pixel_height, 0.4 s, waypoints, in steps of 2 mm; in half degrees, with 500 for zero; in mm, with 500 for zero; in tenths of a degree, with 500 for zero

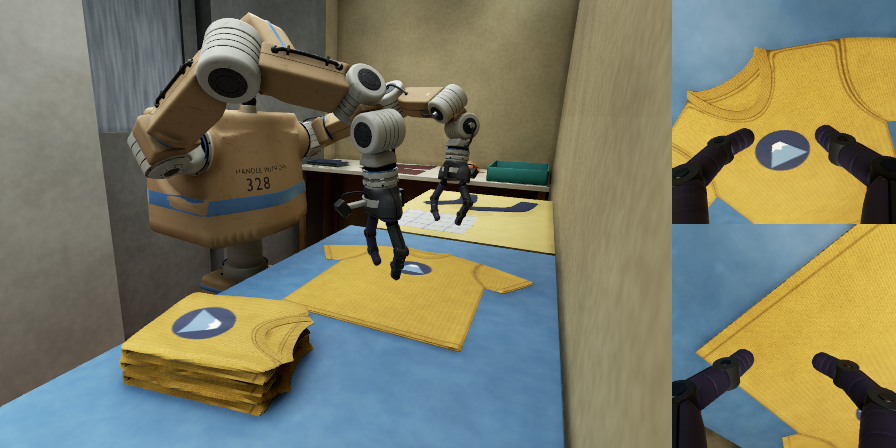R 94 252 678, 12 99 9, -40 -4 92, 48, tips 0 -33 146, 0 31 146. L 300 248 1028, -9 99 -12, 58 -4 -81, 50, tips 0 34 146, 0 -33 147. Base. Camera 1169, 1 26 97, 100 -2 0

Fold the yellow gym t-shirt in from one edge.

R407298431501457492502t500499500i500501500 L457238432497447506501t500500500i500500500
